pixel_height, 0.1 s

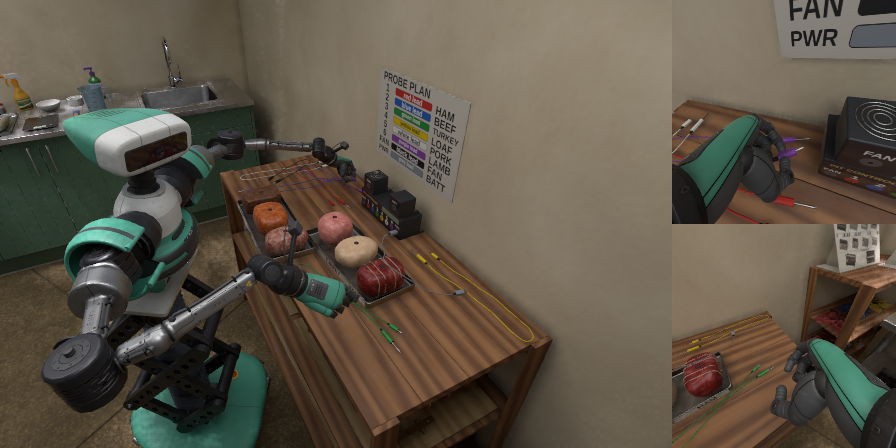R 0 666 660, 20 81 55, 93 3 -38, 11, tips 18 28 106, 18 66 107, 6 44 74, -10 40 66, -21 39 60. L 65 815 1470, 39 89 -23, -43 -4 -90, 0, tips 18 -35 106, 19 -56 108, 7 -45 63, -10 -41 56, -22 -41 51. Base. Camera 905, 0 57 82, 100 0 0

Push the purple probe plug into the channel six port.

R336295239500500500501t500500500i500500500m500500500r500500500l500500500 L351178111494482502501t503477484i505522483m500500500r499499499l500500500 B500500500
